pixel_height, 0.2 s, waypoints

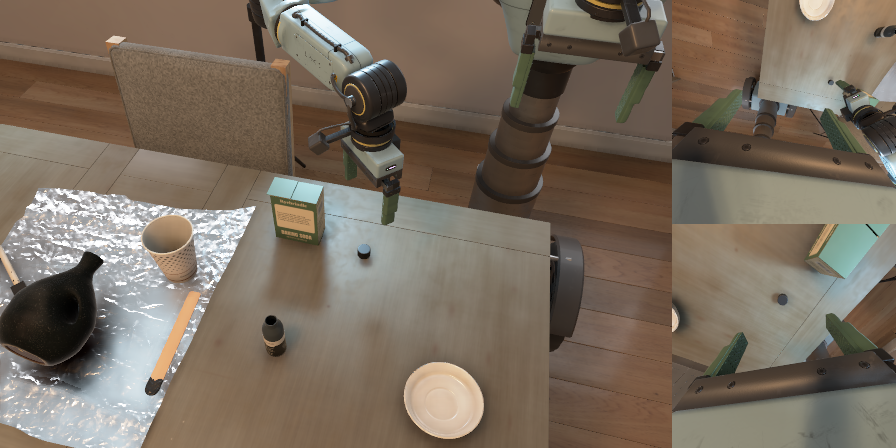R 48 663 635, 0 100 -1, -48 0 87, 110. L 272 395 526, 0 100 0, -97 0 25, 110. Camera 824, -1 76 65, 100 1 0

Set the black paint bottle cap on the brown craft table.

R368194158500501500460 L568101428
